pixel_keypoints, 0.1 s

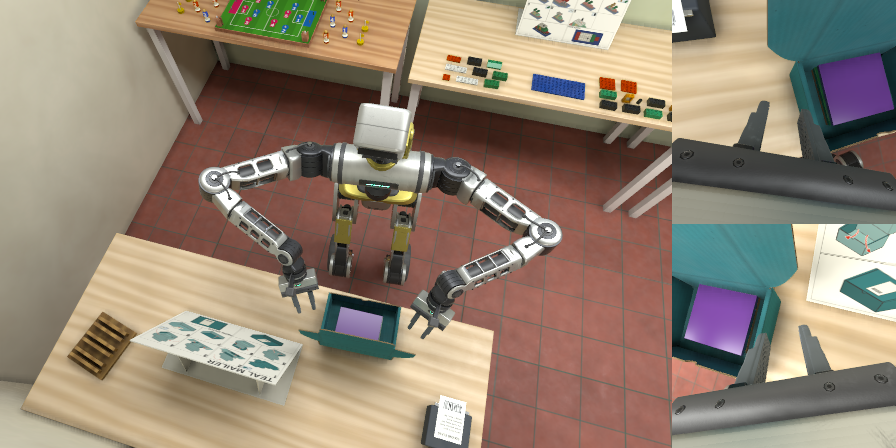R -93 256 1287, 19 84 51, -97 23 -2, 35. L 245 316 1246, -31 74 60, -78 -56 28, 35. Base. Camera 2188, -2 -43 -90

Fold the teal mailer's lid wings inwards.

R449575494470615493456624491 L610624487582649489593667489
